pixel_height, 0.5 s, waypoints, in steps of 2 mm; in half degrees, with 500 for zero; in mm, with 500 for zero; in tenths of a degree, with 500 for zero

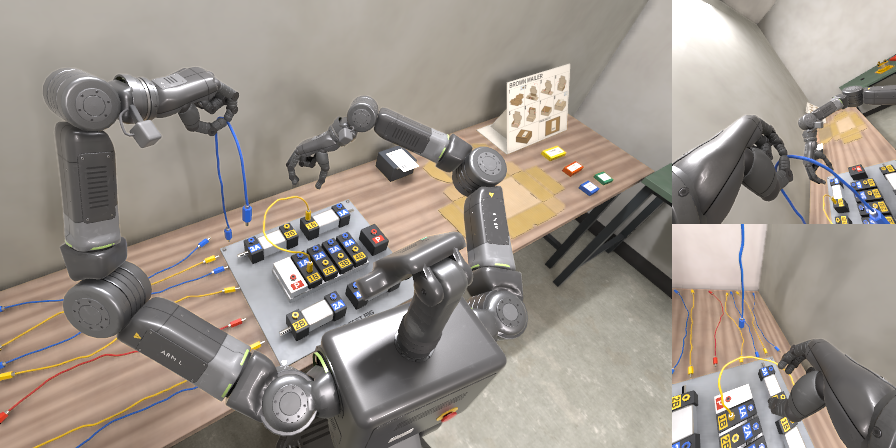R -4 712 739, -7 95 -30, -97 0 23, 44, tips 14 17 125, 24 76 125, 7 76 125, -10 40 66, -21 39 59. L -144 426 574, 41 84 35, -58 54 -61, 0, tips 17 -39 107, 19 -53 109, 7 -45 63, -10 -43 56, -22 -42 51. Base. Camera 1863, 7 76 64, 100 -10 0

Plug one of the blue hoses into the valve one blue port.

R296182576500501500501t500500500i500500500m500500500r500501499l500500499 L236101744506515499500t501492495i502509494m500500500r500500500l501501501 B500500500
